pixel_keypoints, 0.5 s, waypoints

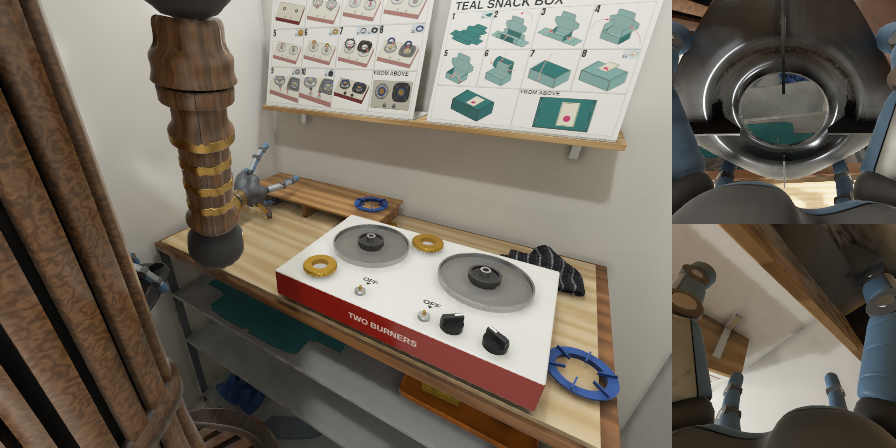R -248 -184 1271, 41 -52 75, -91 -18 37, 195, tips 0 -110 179, 111 -1 179, 0 110 178, -110 0 179. L -557 185 852, 13 81 57, -99 14 2, 195, tips 0 126 167, 127 0 167, 0 -127 167, -127 0 167. Base. Camera 1362, -1 -88 -47

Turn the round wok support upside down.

R410448496454432496406421496t500500501i495502501m500500500r501500499 L254555499239617499322599499t494459511i434499513m501564513r563499512 B500500500
